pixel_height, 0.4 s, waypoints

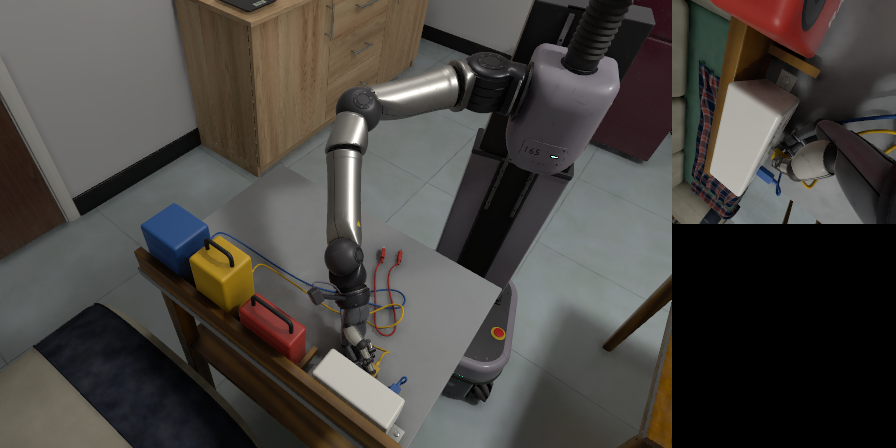R 112 744 346, 46 12 -88, -17 98 4, 4, tips 11 38 103, 17 56 106, 2 54 107, -8 34 55. Base. Camera 788, 5 73 68, 100 -7 0

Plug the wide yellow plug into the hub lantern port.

R368369044492501490496t502508497i501494499m501495498r500500500 B500500500
